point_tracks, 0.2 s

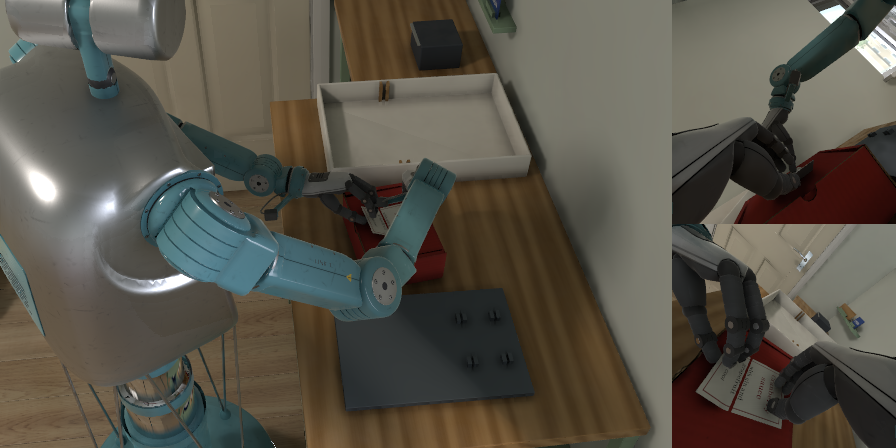R 150 -24 1620, -1 66 75, -1 -75 66, 17, tips 15 31 125, 21 63 125, 4 63 125. L 60 -18 1598, 72 64 27, -67 51 54, 14, tips 15 -32 124, 21 -61 125, 4 -61 125. Base. Camera 2049, 1 -68 -73
0: (414.3, 169.0, 1.530)
1: (410.0, 217.9, 1.608)
2: (408.8, 204.3, 1.632)
3: (0.015, 0.031, 0.125)
4: (0.021, 0.063, 0.125)
5: (0.004, 0.063, 0.125)
10: (321.9, 174.2, 1.565)
11: (359.6, 218.3, 1.607)
12: (371.2, 209.4, 1.589)
13: (0.015, -0.032, 0.124)
14: (0.021, -0.061, 0.125)
15: (0.004, -0.061, 0.125)
base: (0.000, 0.000, 0.000)

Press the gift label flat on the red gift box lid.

0: (413.8, 171.8, 1.534)
1: (409.5, 220.4, 1.613)
2: (408.3, 206.9, 1.637)
3: (0.015, 0.031, 0.124)
10: (320.9, 174.3, 1.565)
11: (358.5, 218.4, 1.607)
12: (370.2, 209.6, 1.588)
13: (0.015, -0.032, 0.125)
14: (0.021, -0.060, 0.125)
